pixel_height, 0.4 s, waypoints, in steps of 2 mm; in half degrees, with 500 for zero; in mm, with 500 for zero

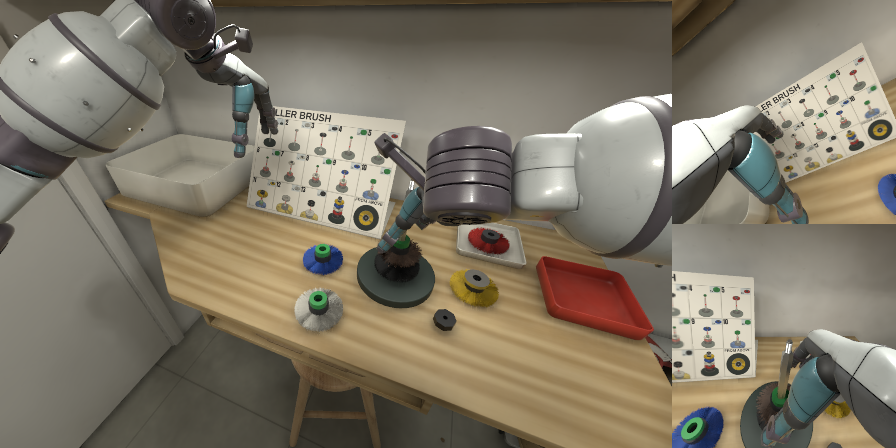R 136 326 417, -30 91 30, 70 -1 71, 73, tips 22 -7 153, 22 118 156, 9 55 93. L -175 211 594, 0 100 0, -25 0 -97, 119, tips 22 14 152, 30 -130 154, 6 -130 154. Camera 1249, 0 60 80, 100 0 0

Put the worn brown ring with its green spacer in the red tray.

R401246436500500500501t500500500i500506499m500500499 L255136519
